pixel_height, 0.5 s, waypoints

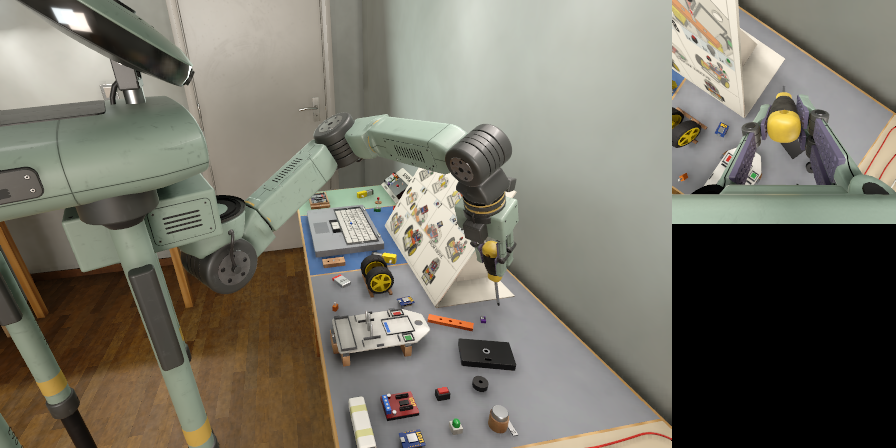R 275 383 606, 32 90 30, 68 0 -73, 31. Base. Camera 555, -2 44 90, 100 5 0

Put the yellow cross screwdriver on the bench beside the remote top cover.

R491270148500489499490 B500500500
